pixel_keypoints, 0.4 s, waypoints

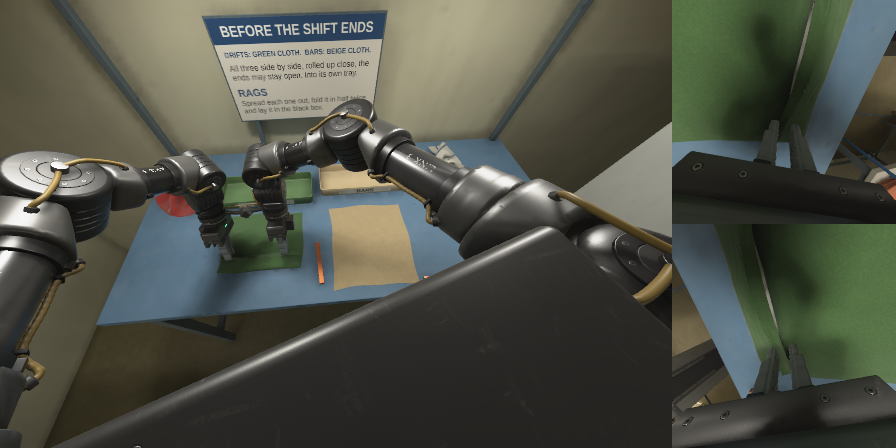R -164 75 710, 4 81 58, -9 -58 81, 16. L -333 92 698, 4 81 58, 9 58 -81, 16. Base. Head -23 57. Camera 670, 0 -54 -84

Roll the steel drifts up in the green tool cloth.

R438471487446525493447510502 L378480487389534494394519502 B500500500 E501500
